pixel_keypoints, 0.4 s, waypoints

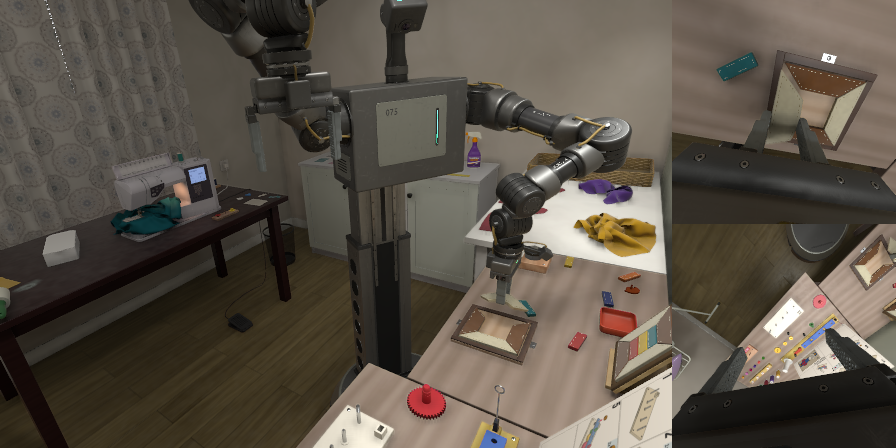R -57 -105 611, 8 92 38, 93 -21 30, 110. L 436 185 1018, 8 92 39, -60 36 -72, 36. Base. Camera 680, -8 -92 -38

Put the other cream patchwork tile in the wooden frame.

R454277501 L668550503661617505666604500 B500500500
